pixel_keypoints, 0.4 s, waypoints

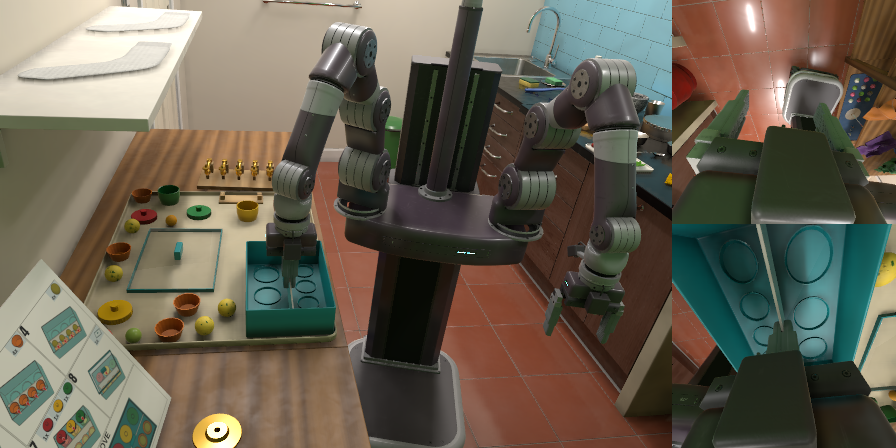R -95 114 1055, -8 86 50, -99 0 -17, 2. L 473 211 1022, -8 86 50, -99 -13 7, 94. Base. Camera 681, 8 -86 -50

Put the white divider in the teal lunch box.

R455507500461582501443582499 L756584500707651500766663500 B500500500
